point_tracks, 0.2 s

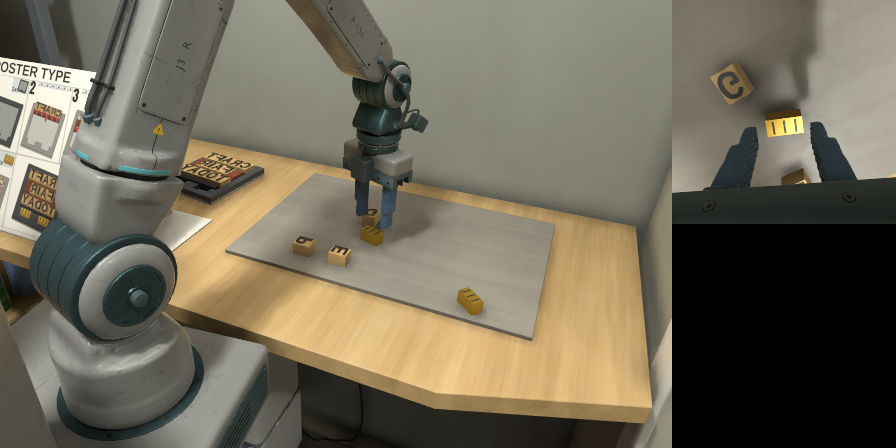R 65 -16 899, -1 86 51, 69 38 -62, 45. Base. Camera 503, 2 -86 -51
0: (377.2, 147.0, 0.838)
1: (359.5, 206.4, 0.919)
2: (387.8, 220.6, 0.878)
base: (0.000, 0.000, 0.000)

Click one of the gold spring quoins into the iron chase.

0: (376.6, 150.9, 0.841)
1: (358.6, 209.8, 0.922)
2: (387.5, 223.9, 0.882)
